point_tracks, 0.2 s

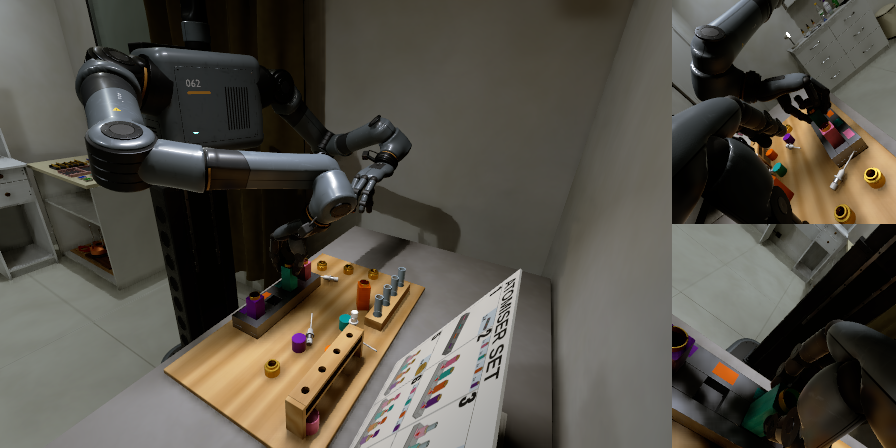R -109 100 747, -5 91 42, -84 -26 47, 21, tips 16 27 123, 25 65 125, 6 65 124, -13 42 57. L 65 -44 879, -21 97 11, 50 2 86, 96, tips 17 13 122, 29 -106 123, 6 -107 125, -18 -107 121. Camera 493, 4 -91 -40
0: (287.0, 218.7, 0.697)
1: (294.5, 269.5, 0.737)
2: (280.6, 263.7, 0.756)
3: (0.016, 0.027, 0.123)
4: (0.025, 0.065, 0.125)
5: (0.006, 0.065, 0.124)
6: (-0.013, 0.042, 0.057)
10: (369.3, 162.4, 0.867)
11: (368.1, 207.7, 0.930)
12: (349.2, 205.1, 0.829)
13: (0.017, 0.013, 0.122)
14: (0.029, -0.106, 0.123)
15: (0.006, -0.107, 0.125)
16: (-0.018, -0.107, 0.121)

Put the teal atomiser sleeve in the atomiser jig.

0: (287.1, 221.7, 0.700)
1: (292.1, 271.2, 0.743)
2: (283.2, 267.4, 0.756)
3: (0.021, 0.054, 0.114)
4: (0.024, 0.049, 0.120)
5: (0.006, 0.052, 0.119)
6: (-0.013, 0.043, 0.056)
10: (369.3, 162.4, 0.867)
11: (368.2, 207.7, 0.930)
12: (349.2, 205.1, 0.830)
